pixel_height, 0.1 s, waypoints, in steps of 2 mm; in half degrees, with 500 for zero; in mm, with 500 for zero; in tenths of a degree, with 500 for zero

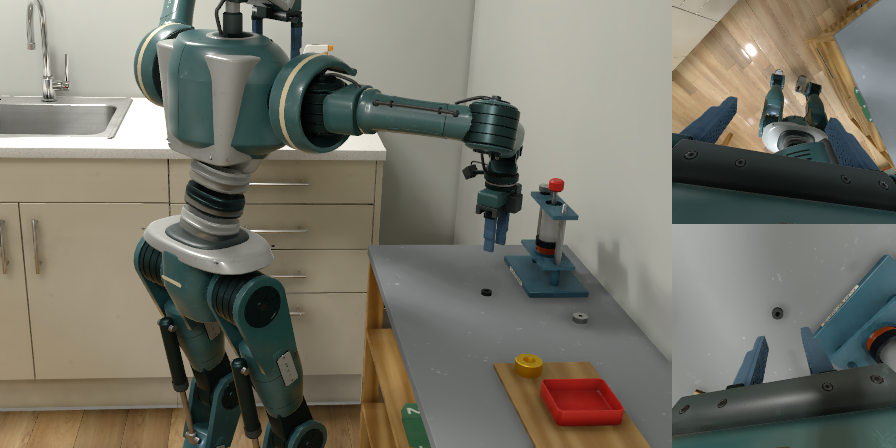R 358 690 1737, 1 100 0, 60 0 80, 42. L -119 356 1991, 0 100 0, 72 0 -69, 110. Base. Camera 1626, 1 36 93, 100 -4 0

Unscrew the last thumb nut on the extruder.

R505204506500540500500 L275051635 B500500500
